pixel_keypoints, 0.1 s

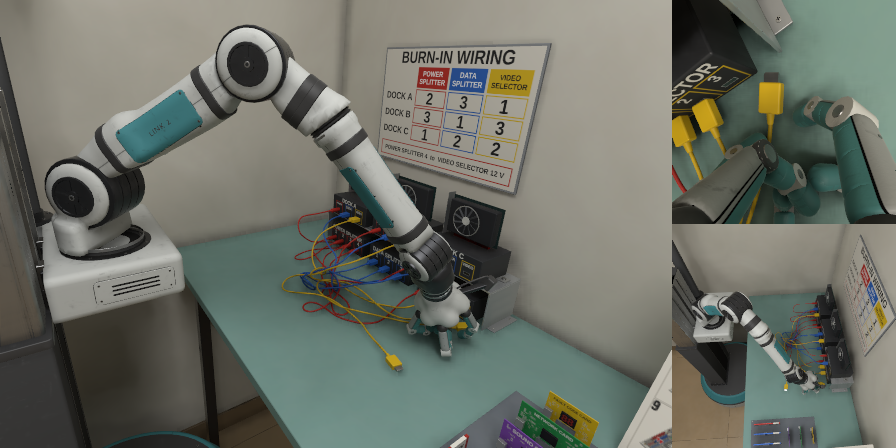R 242 225 820, 35 68 64, -69 65 -32, 39, tips 0 28 100, 23 -6 146, 16 22 108, -16 22 108, -23 -8 146. Base. Camera 1305, 6 -93 -36

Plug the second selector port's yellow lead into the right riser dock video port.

R604611492621645491607672494t500500500i504501503m500500500r500500500l501500500 B500500500
